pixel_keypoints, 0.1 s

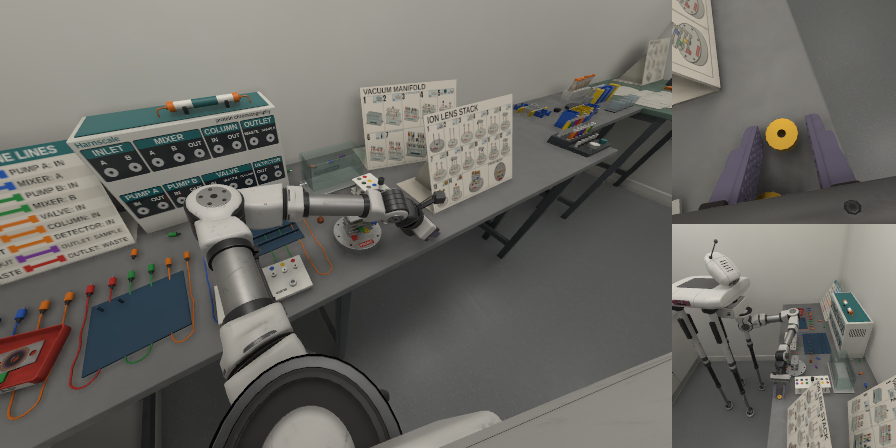R 284 13 673, 69 24 68, 40 65 -64, 36. Base. Camera 505, 0 -70 -71

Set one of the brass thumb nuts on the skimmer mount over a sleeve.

R577486497586494506600516497 B500500500
